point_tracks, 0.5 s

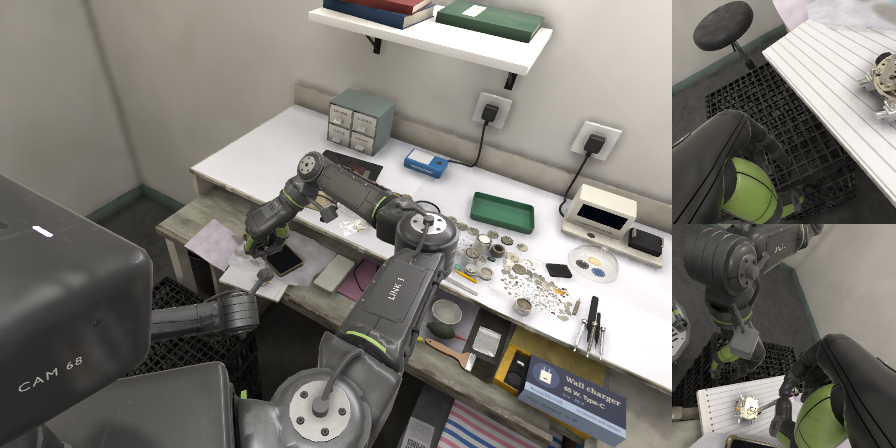R -156 69 878, -18 75 64, -87 18 -46, 0, tips 17 38 106, 19 52 108, 7 45 63, -11 43 56, -22 42 51. L -234 246 935, 13 64 76, 87 29 -40, 13, tips 15 -27 124, 16 -67 125, 6 -43 74, -10 -40 66, -21 -39 60. Camera 1544, 7 -74 -67
0: (267.0, 212.4, 0.802)
1: (267.3, 253.7, 0.883)
2: (258.5, 255.7, 0.874)
3: (0.017, 0.038, 0.106)
4: (0.019, 0.052, 0.108)
5: (0.007, 0.045, 0.063)
6: (-0.011, 0.043, 0.056)
7: (-0.022, 0.042, 0.051)
10: (215.0, 304.4, 0.844)
11: (239.1, 332.3, 0.929)
12: (228.2, 326.8, 0.942)
13: (0.015, -0.027, 0.124)
14: (0.016, -0.067, 0.125)
15: (0.006, -0.043, 0.074)
16: (-0.010, -0.040, 0.066)
17: (-0.021, -0.039, 0.060)

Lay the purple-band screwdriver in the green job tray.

0: (267.4, 213.6, 0.802)
1: (267.6, 254.6, 0.884)
2: (258.9, 256.7, 0.874)
3: (0.019, 0.042, 0.104)
4: (0.020, 0.048, 0.106)
10: (214.9, 304.4, 0.844)
11: (239.0, 332.4, 0.929)
12: (228.1, 326.8, 0.941)
14: (0.015, -0.067, 0.125)
15: (0.006, -0.043, 0.075)
